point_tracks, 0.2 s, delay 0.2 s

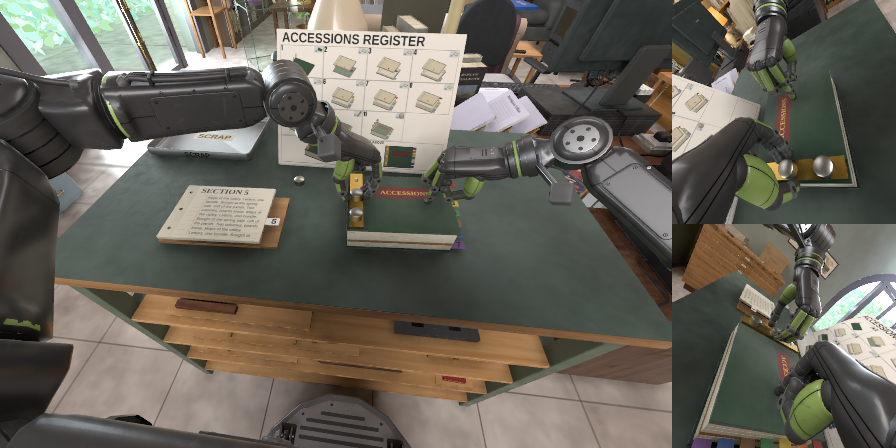R 186 -49 521, -34 53 78, -89 -46 -7, 0, tips 21 44 80, 17 50 125, 6 44 75, -10 40 66, -20 34 61. L 39 -61 515, 0 66 75, -93 28 -25, 27, tips 15 -26 124, 24 -68 125, 6 -68 125, -10 -40 62, -21 -39 57. Base. Head 7 49. Camera 429, 0 -66 -75
0: (476.0, 153.0, 0.428)
1: (434.5, 200.5, 0.522)
2: (425.7, 195.7, 0.520)
3: (0.021, 0.044, 0.080)
4: (0.017, 0.050, 0.125)
5: (0.006, 0.044, 0.075)
6: (-0.010, 0.040, 0.066)
7: (-0.020, 0.034, 0.061)
10: (359.6, 134.9, 0.425)
11: (343.9, 194.5, 0.509)
12: (366.0, 188.4, 0.521)
13: (0.015, -0.026, 0.124)
14: (0.024, -0.068, 0.125)
15: (0.006, -0.068, 0.125)
16: (-0.010, -0.040, 0.062)
17: (-0.021, -0.039, 0.057)
base: (0.000, 0.000, 0.000)
head: (0.120, 0.852)

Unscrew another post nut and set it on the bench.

0: (472.4, 158.6, 0.436)
1: (433.1, 205.0, 0.530)
2: (424.3, 200.4, 0.529)
4: (0.017, 0.048, 0.125)
5: (0.006, 0.043, 0.074)
10: (358.1, 133.7, 0.427)
11: (342.5, 187.2, 0.523)
12: (365.3, 192.9, 0.512)
16: (-0.010, -0.040, 0.065)
17: (-0.021, -0.039, 0.059)
